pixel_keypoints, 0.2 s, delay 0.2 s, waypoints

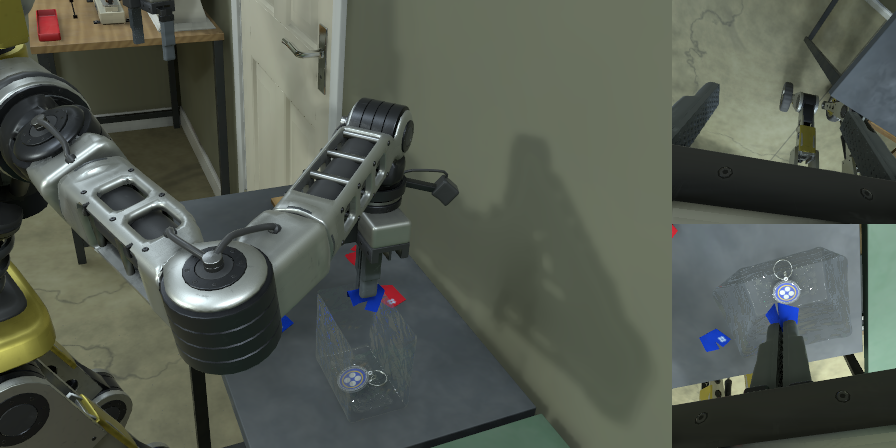R 38 75 840, -4 85 53, 35 51 -79, 2. L -349 -342 1296, -4 85 53, 65 42 -63, 110. Base. Camera 672, 4 -85 -53

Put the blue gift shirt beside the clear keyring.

R531564563522668556527682561 L311140500 B500500499
